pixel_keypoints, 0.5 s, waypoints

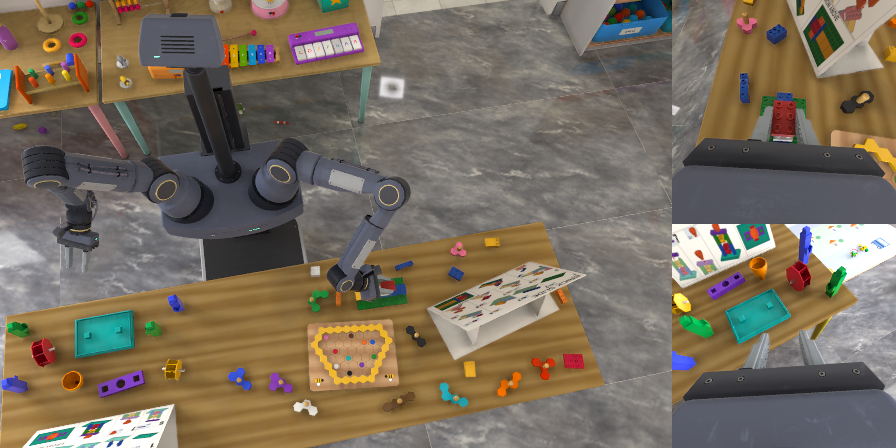R -817 133 1708, -20 92 33, -97 -24 8, 42. L 174 208 1819, 72 18 67, 14 91 -40, 31. Base. Camera 2579, 2 -41 -91

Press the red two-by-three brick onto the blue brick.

R244509500251565500233558500 L535586509560595512558588505 B500500500
